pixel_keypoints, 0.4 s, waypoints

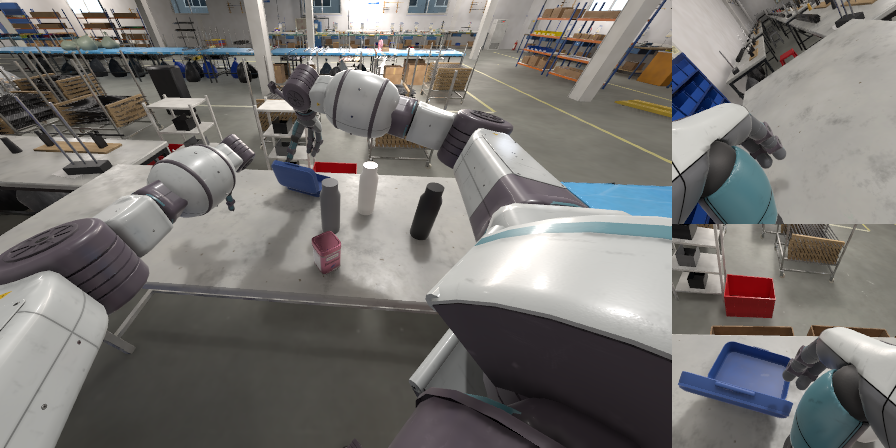R -127 -262 823, -34 72 60, 49 -41 77, 104, tips 22 -4 154, 30 120 155, 6 120 155. L -440 -70 809, -14 73 66, 99 11 10, 96, tips 22 0 153, 30 -116 155, 6 -116 154. Head -40 43. Camera 1553, 0 -73 -68

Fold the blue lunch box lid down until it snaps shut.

R462352596447401609467393579t500500500m500500500 L370426500394472500361467500t500500500i500500500m500500500
